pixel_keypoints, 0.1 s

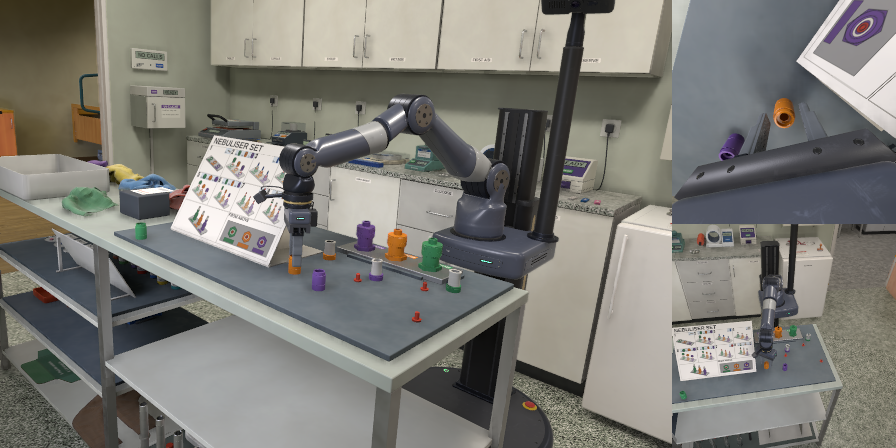R -93 77 1185, -6 97 25, -20 -26 95, 44. Base. Camera 421, 6 -97 -25

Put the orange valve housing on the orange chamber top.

R461476501 B500500500
